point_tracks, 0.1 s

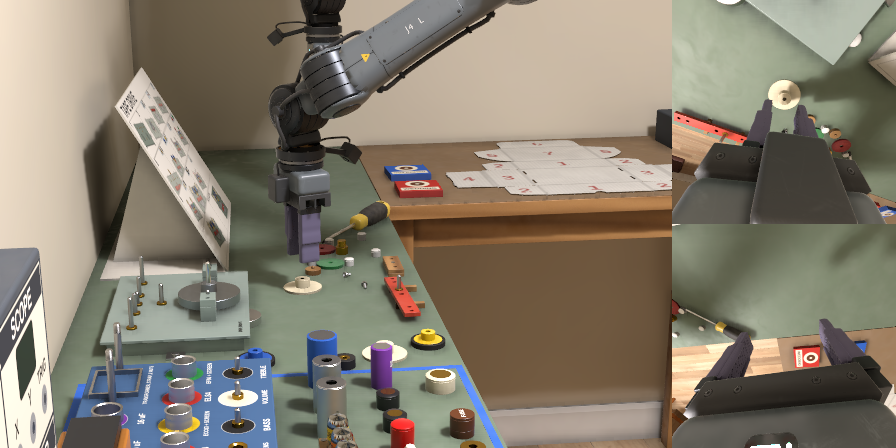R -23 -215 2038, 1 97 24, -14 -24 96, 94. L -48 37 1588, 1 96 27, -43 -24 87, 34. Base. Camera 526, -2 -96 -27
0: (322.3, 42.0, 2.009)
1: (326.9, 111.7, 1.983)
2: (318.9, 103.2, 2.092)
10: (300.1, 167.9, 1.556)
11: (294.7, 244.0, 1.612)
12: (309.6, 253.7, 1.565)
base: (0.000, 0.000, 0.000)

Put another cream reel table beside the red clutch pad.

0: (322.3, 42.0, 2.009)
1: (326.9, 111.7, 1.983)
2: (318.9, 103.1, 2.093)
10: (299.8, 171.6, 1.557)
11: (294.5, 247.6, 1.613)
12: (309.4, 257.3, 1.566)
